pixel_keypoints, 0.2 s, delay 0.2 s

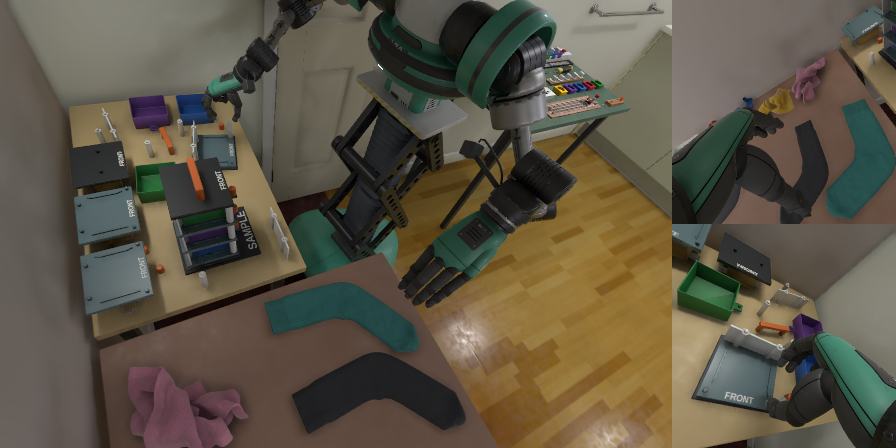R -320 -308 992, -19 57 80, -98 -12 -14, 44, tips 15 17 124, 23 76 126, 6 76 125, -10 40 66, -22 39 60. L 160 79 593, -18 58 80, 78 -41 47, 96, tips 15 12 123, 21 -106 124, 4 -106 126, -13 -107 122, -28 -104 102. Base. Camera 1599, 18 -57 -80

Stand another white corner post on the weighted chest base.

R371286468385344475364344466t500500500i500500500m500500500r500500500l500500500 L625509501t500500500m500500500 B500500500
